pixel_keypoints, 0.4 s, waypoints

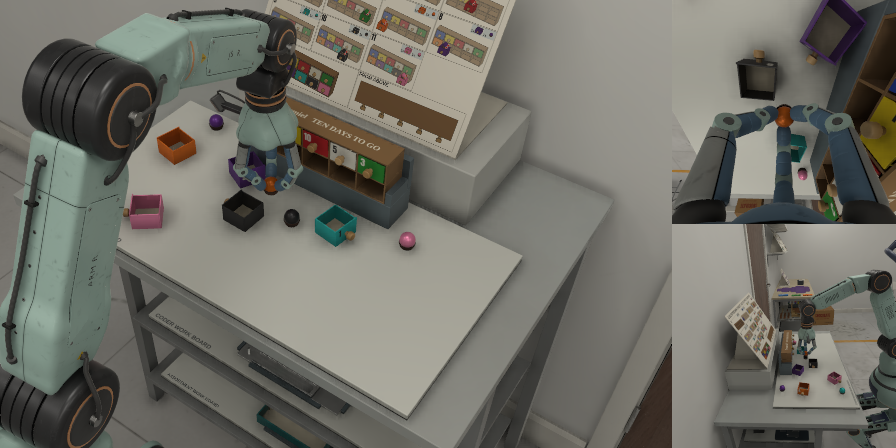R -104 -71 1279, -1 72 70, 87 -34 36, 17, tips 0 -16 146, 15 8 146, -15 8 146. Base. Camera 1732, 3 -71 -70

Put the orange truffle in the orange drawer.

R361292545361383546374379540t500505498i494497497m505497498 B500500500
